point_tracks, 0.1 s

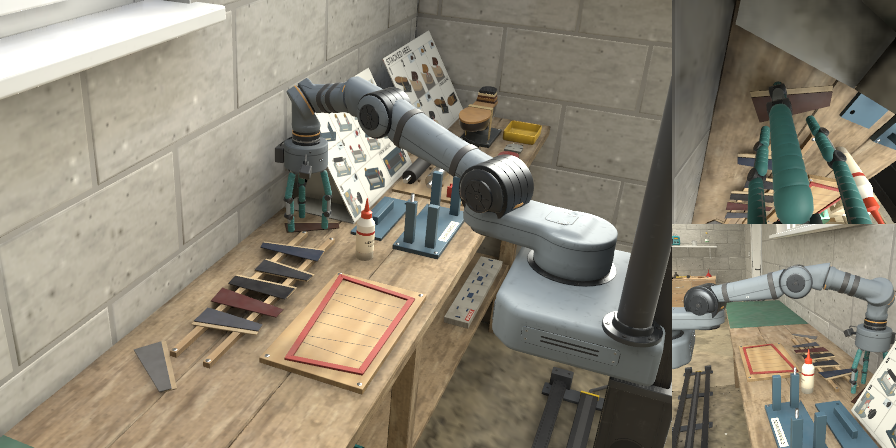R -71 -7 1858, -2 90 43, 72 -28 63, 77. Base. Camera 855, 3 -89 -45
0: (305.1, 172.6, 1.807)
1: (289.5, 225.6, 1.828)
2: (320.0, 214.2, 1.889)
base: (0.000, 0.000, 0.000)

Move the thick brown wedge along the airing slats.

0: (307.0, 175.9, 1.811)
1: (291.2, 228.6, 1.833)
2: (321.6, 217.1, 1.894)
